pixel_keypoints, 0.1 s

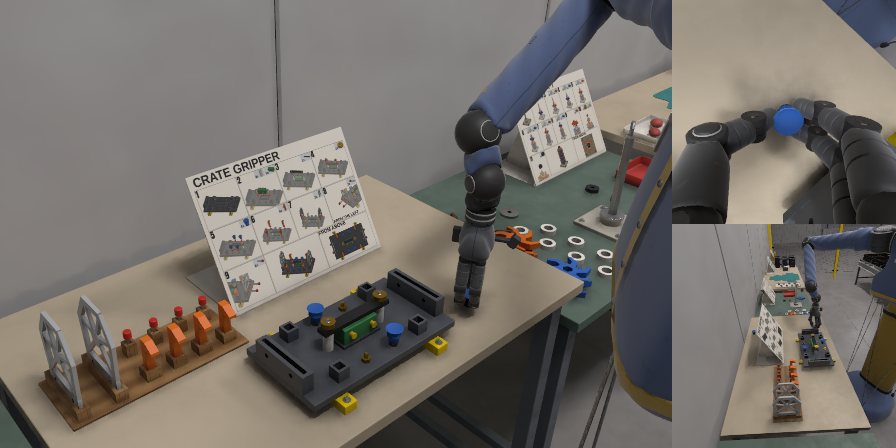R 282 147 1530, -3 87 49, -31 46 -83, 12, tips 0 -17 175, 15 19 177, -15 16 177. Base. Camera 919, 1 -86 -50

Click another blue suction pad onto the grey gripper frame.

R638530500632598497630606503t500520491i500483493m500484494 B500500500
